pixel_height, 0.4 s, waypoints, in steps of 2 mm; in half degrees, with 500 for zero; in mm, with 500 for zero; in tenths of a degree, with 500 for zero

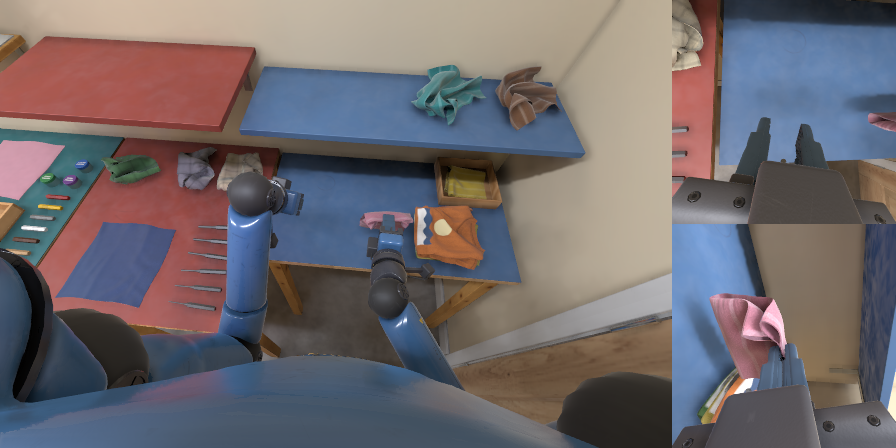R 129 600 370, 14 29 95, 4 -96 29, 5. L -109 573 408, 15 84 52, 96 0 -28, 30. Base. Camera 1584, 0 86 52, 100 0 0

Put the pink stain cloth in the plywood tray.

R432187500497505501501 L291202505500500500500 B500500500
